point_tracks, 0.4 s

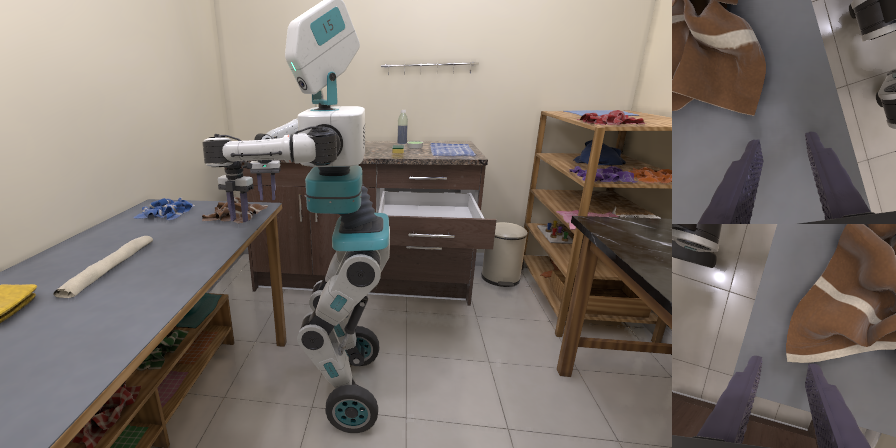R -316 -124 1861, 2 94 35, -100 2 0, 44. L -384 -24 1596, 2 94 35, 94 10 -32, 43. Base. Camera 1351, -2 -94 -35
0: (264.7, 170.7, 1.819)
1: (273.6, 196.0, 1.861)
2: (259.8, 196.3, 1.861)
10: (235.1, 187.7, 1.554)
11: (245.2, 217.7, 1.586)
12: (231.4, 216.2, 1.606)
base: (0.000, 0.000, 0.000)

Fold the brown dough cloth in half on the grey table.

0: (263.1, 169.5, 1.816)
1: (272.2, 194.9, 1.859)
2: (258.3, 195.1, 1.859)
10: (233.7, 186.2, 1.554)
11: (243.8, 216.2, 1.586)
12: (230.1, 214.7, 1.606)
